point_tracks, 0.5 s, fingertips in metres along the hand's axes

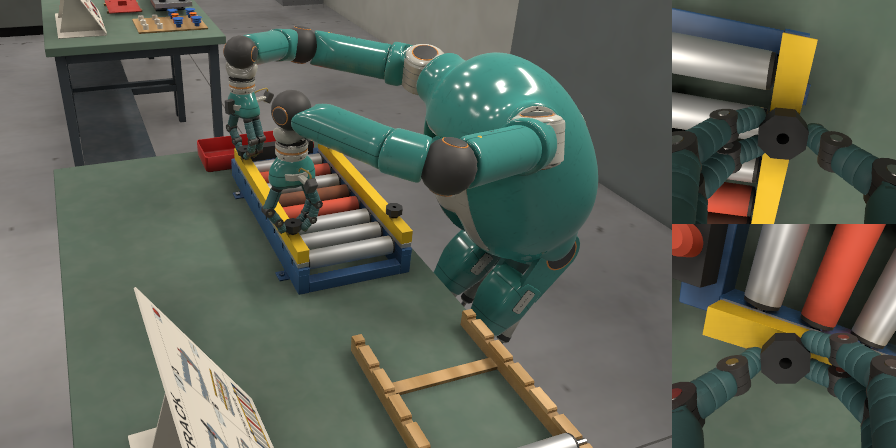R -216 -177 1597, -3 86 51, 69 38 -61, 24, tips 0 -21 145, 12 20 146, -12 20 146. L -85 -1 1311, -3 86 51, -88 23 -42, 24, tips 0 22 144, 12 -21 146, -12 -19 145. Base. Camera 796, 3 -86 -51
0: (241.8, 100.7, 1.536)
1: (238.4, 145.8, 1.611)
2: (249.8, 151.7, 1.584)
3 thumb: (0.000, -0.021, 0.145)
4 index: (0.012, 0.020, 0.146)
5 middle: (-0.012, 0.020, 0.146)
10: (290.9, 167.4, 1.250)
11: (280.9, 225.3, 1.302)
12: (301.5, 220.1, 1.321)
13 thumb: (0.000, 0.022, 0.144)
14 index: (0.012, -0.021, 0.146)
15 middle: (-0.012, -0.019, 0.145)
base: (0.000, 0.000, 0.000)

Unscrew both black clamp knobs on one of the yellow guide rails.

0: (242.2, 100.2, 1.536)
1: (238.0, 148.6, 1.595)
2: (250.4, 147.8, 1.601)
3 thumb: (0.000, 0.009, 0.130)
4 index: (0.012, -0.001, 0.137)
5 middle: (-0.012, -0.003, 0.136)
10: (290.9, 167.1, 1.248)
11: (290.9, 226.4, 1.297)
12: (292.4, 218.5, 1.323)
13 thumb: (0.000, 0.002, 0.136)
14 index: (0.012, -0.004, 0.140)
15 middle: (-0.012, -0.006, 0.141)
